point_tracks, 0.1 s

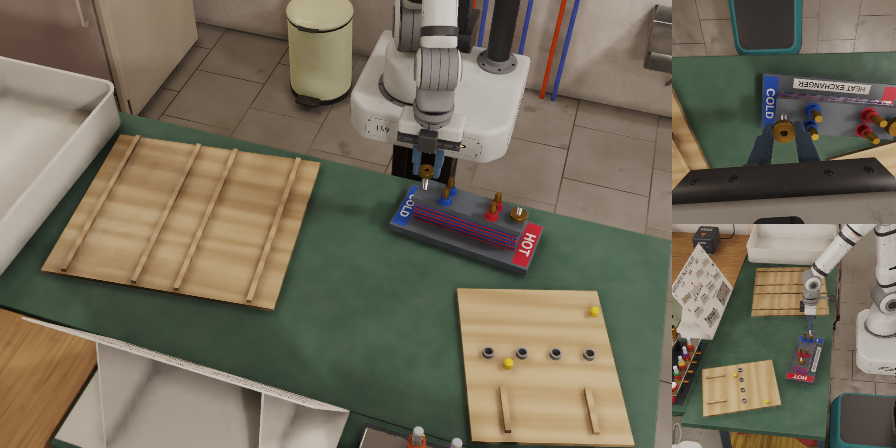R 167 -101 1486, 0 68 73, 96 19 -18, 26. Base. Camera 1156, 0 -68 -74
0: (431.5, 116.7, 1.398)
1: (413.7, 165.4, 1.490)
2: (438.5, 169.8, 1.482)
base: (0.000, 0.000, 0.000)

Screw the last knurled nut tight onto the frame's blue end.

0: (431.3, 117.7, 1.400)
1: (417.1, 166.9, 1.491)
2: (434.7, 170.1, 1.485)
